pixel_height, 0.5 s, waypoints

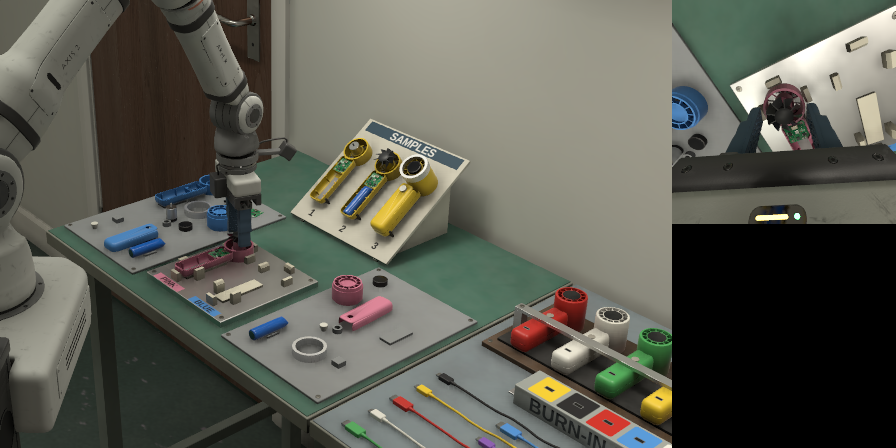R -145 890 1712, 0 100 0, 38 0 -93, 49. Base. Camera 942, 1 45 89, 100 -2 0

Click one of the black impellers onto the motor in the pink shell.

R238224065 B500500500
